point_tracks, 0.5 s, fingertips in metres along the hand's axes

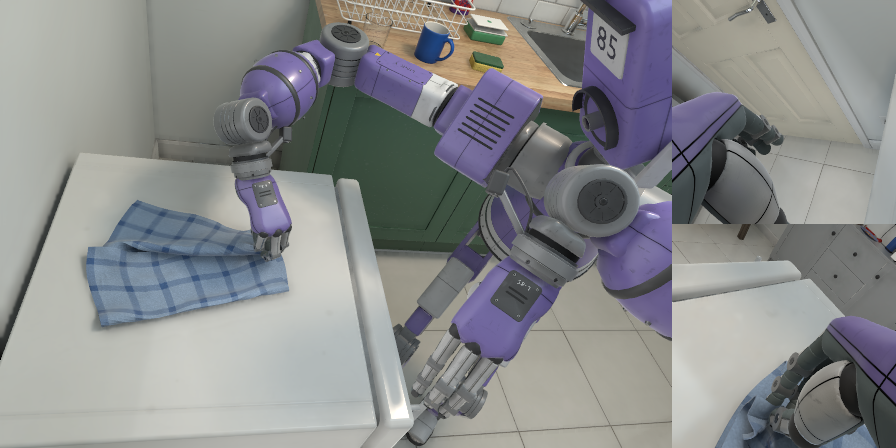R -120 42 810, -21 69 69, 52 67 -52, 0, tips 15 45 122, 24 55 125, 6 54 125, -10 43 56. L 128 148 524, -23 67 71, 59 -48 64, 96, tips 15 12 123, 21 -106 124, 4 -106 125, -13 -107 122. Camera 1510, 23 -67 -71
0: (275.1, 196.6, 0.728)
1: (264.4, 242.7, 0.815)
2: (269.5, 250.7, 0.805)
3 thumb: (0.015, 0.045, 0.122)
4 index: (0.024, 0.055, 0.125)
5 middle: (0.006, 0.054, 0.125)
6 ring: (-0.010, 0.043, 0.056)
10: (498.0, 294.5, 0.439)
11: (468.2, 321.6, 0.561)
12: (423.6, 390.0, 0.486)
13 thumb: (0.015, 0.012, 0.123)
14 index: (0.021, -0.106, 0.124)
15 middle: (0.004, -0.106, 0.125)
16 ring: (-0.013, -0.107, 0.122)

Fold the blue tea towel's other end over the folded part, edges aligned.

0: (280.7, 205.6, 0.710)
1: (266.8, 248.2, 0.802)
2: (276.7, 263.8, 0.782)
3 thumb: (0.014, 0.030, 0.125)
4 index: (0.024, 0.063, 0.126)
5 middle: (0.006, 0.063, 0.125)
6 ring: (-0.010, 0.041, 0.066)
10: (497.8, 294.6, 0.439)
11: (468.0, 321.6, 0.561)
12: (423.5, 390.0, 0.486)
